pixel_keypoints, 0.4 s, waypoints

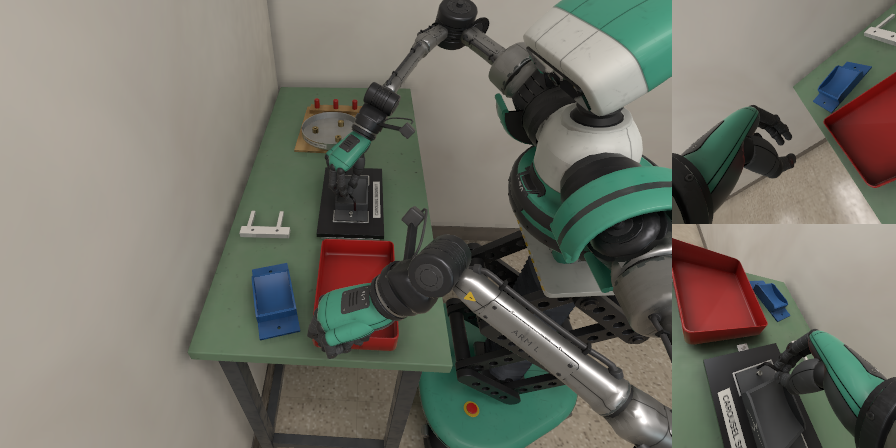R 26 -76 926, -1 74 67, -79 41 -46, 0, tips 15 39 124, 23 54 125, 6 54 126, -10 43 56, -22 41 51. L 14 168 579, 2 71 70, 100 4 -7, 21, tips 15 -29 124, 24 -65 125, 6 -64 125, -10 -40 66, -22 -39 60. Base. Camera 695, -2 -71 -71

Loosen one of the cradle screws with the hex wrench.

R521383501522449498514448508t502515495i498492497m500492496r500500500l500500500 L508595499520668499496666498t500500500i500501500m500500500r500500500l500500500 B500500500
